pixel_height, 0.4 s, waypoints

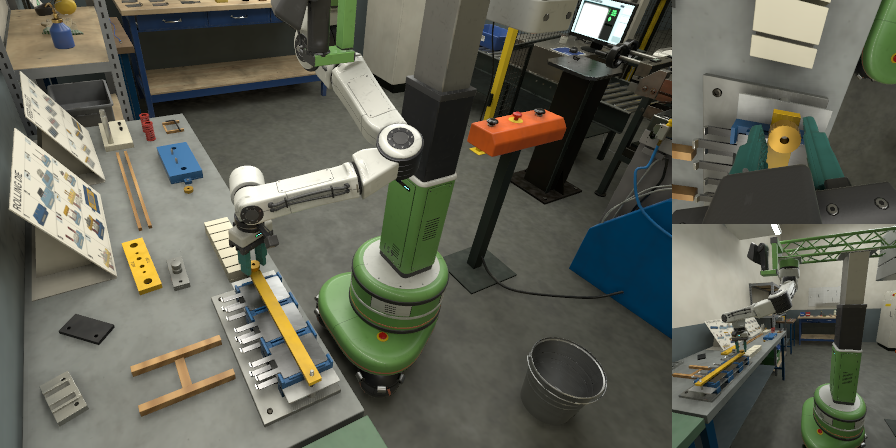R -162 745 799, -1 100 1, 63 0 77, 38. Base. Camera 841, 3 61 79, 100 -5 0

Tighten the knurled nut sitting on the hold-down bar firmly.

R253263096501390499500 B500500500
